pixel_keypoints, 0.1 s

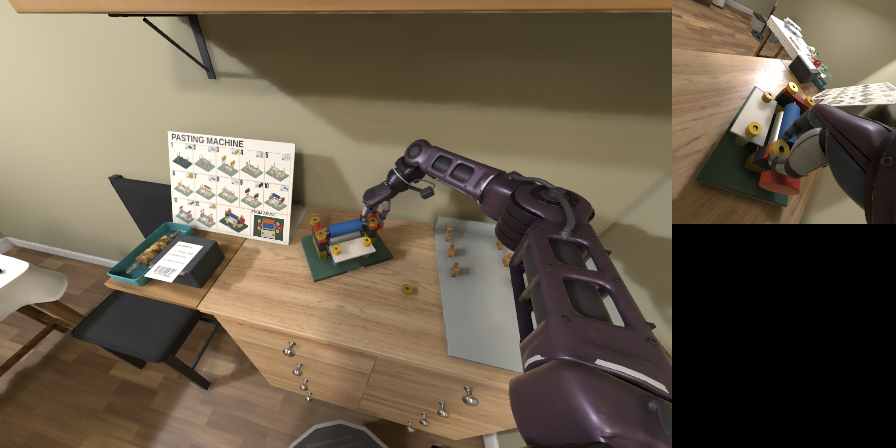R 103 -8 618, -1 73 68, -99 9 -10, 10, tips 13 24 104, 13 56 105, 6 37 56, -8 33 50, -18 33 45. Base. Camera 527, 0 -73 -68

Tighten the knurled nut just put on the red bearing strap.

R542439499539494496533494502t501517495i502484495m500500497r500500499l500500499 B500500500
